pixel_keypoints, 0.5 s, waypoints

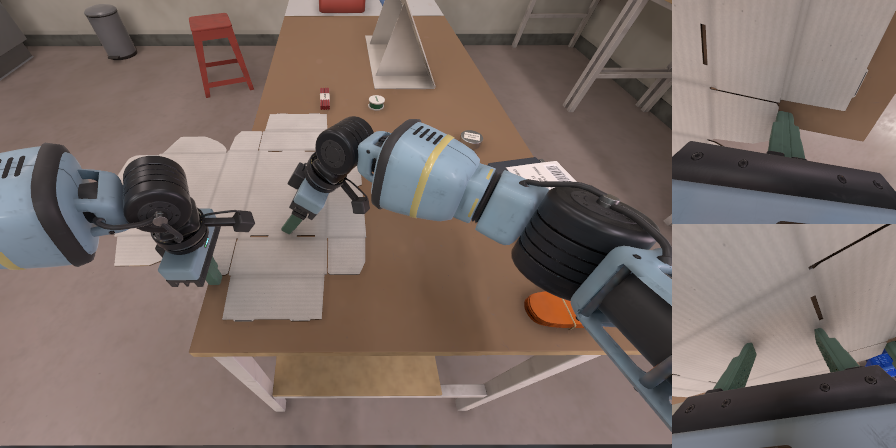R -81 -26 617, -46 45 77, -26 76 -60, 80. L -214 93 529, 1 62 79, 0 79 -62, 0. Base. Head 0 52. Camera 485, 0 -62 -78

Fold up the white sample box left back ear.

R483435513467458511451511512 L344486457370563461374544468 B500500500 E500500
